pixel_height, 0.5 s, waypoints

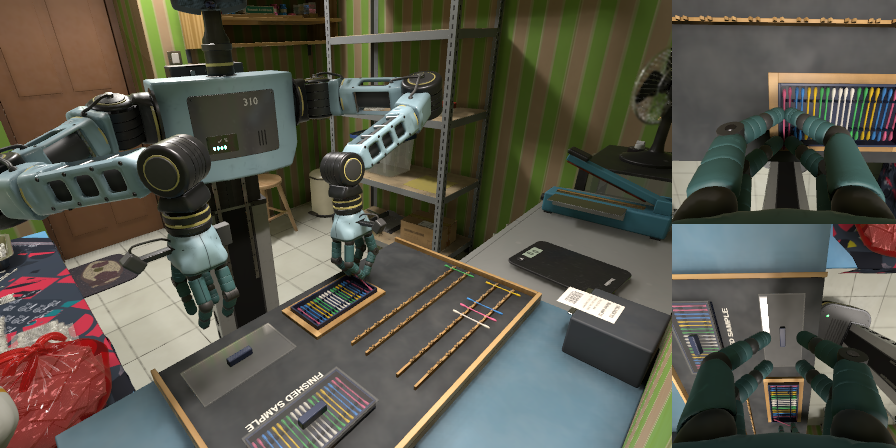R -206 347 455, 0 100 0, -68 0 73, 26, tips 19 -21 131, 19 21 131, -19 21 131, -19 -21 131. L 28 436 683, 11 99 -12, -73 0 -69, 0, tips 19 7 130, 19 -6 130, -19 -8 131, -19 8 131. Base. Camera 492, -2 43 90, 100 4 0

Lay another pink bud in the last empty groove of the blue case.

R208306145500500500501t500500500i500500500m500500500r500500500 L357272050499501499508t500505501i500494501m500496500r500504500 B500500500
